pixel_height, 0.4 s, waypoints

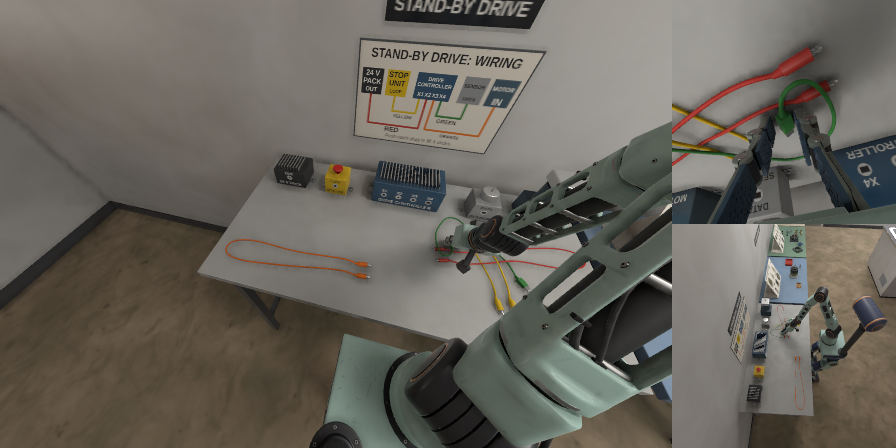R 389 617 400, 16 86 49, -95 -1 32, 28. Base. Camera 642, 0 79 61, 100 0 0

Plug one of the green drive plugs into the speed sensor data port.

R454243025499499500472
